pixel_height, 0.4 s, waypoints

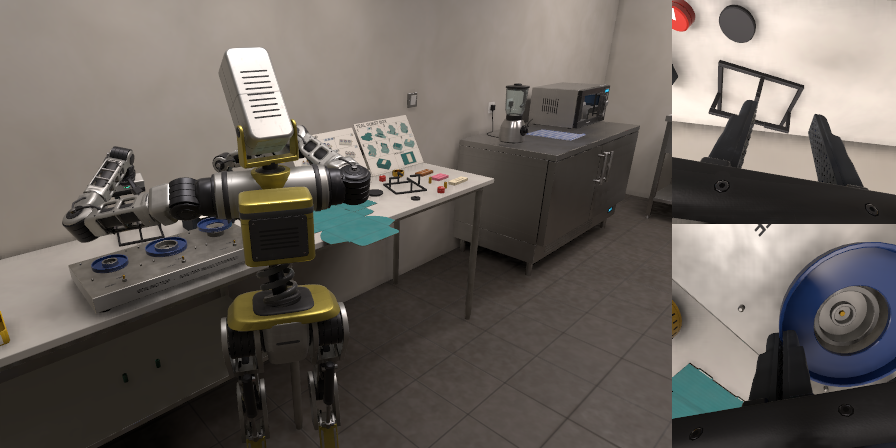R -391 593 1537, 0 100 0, -98 0 -20, 2. L -725 519 1491, -22 91 35, -85 0 -53, 47. Base. Camera 702, -1 37 93, 100 3 0

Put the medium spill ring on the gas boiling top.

R230224089501500501498 L128206183 B500500500
